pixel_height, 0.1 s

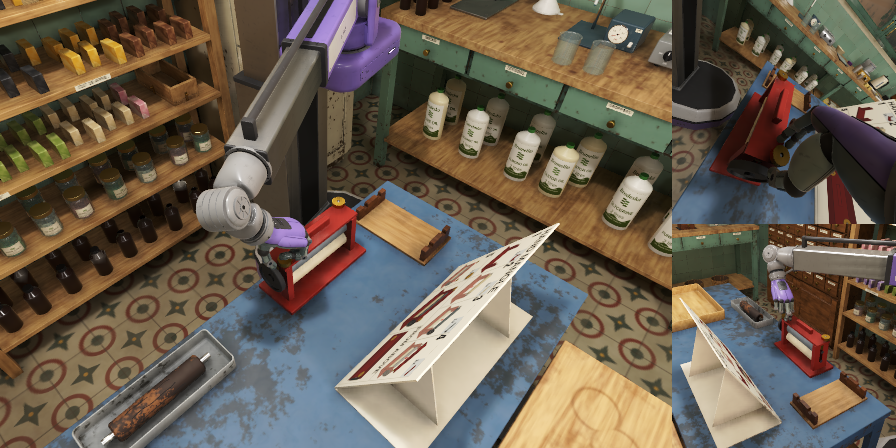R -91 705 583, -3 100 -2, 81 4 58, 37, tips 15 21 122, 24 73 123, 6 74 123, -8 31 78, -18 32 70. Base. Camera 852, 1 72 69, 100 -2 0

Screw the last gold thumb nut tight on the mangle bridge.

R284257146500500500499t500501500i500499500m500500500r500500500l501500500 B500500500
